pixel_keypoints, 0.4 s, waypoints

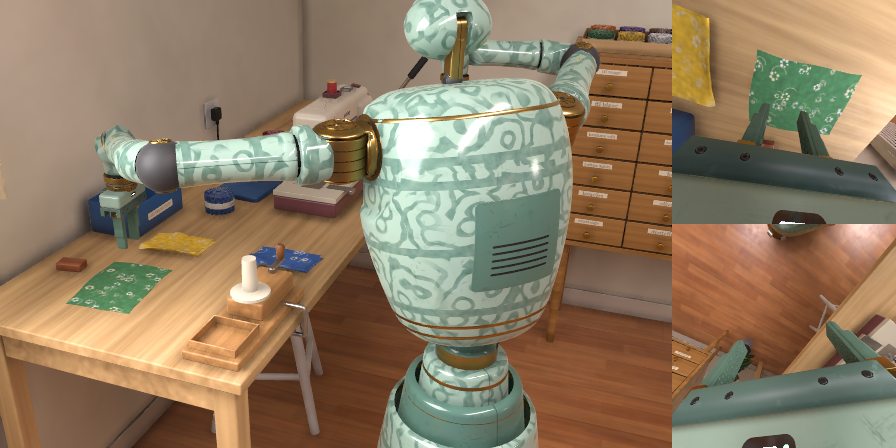R 288 -225 1893, -1 91 41, -92 16 -37, 110. L -451 31 1633, 0 91 41, -27 39 -88, 39. Base. Camera 804, 0 -91 -41

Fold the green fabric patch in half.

R616295500 L278450484277536484292520485 B500500500
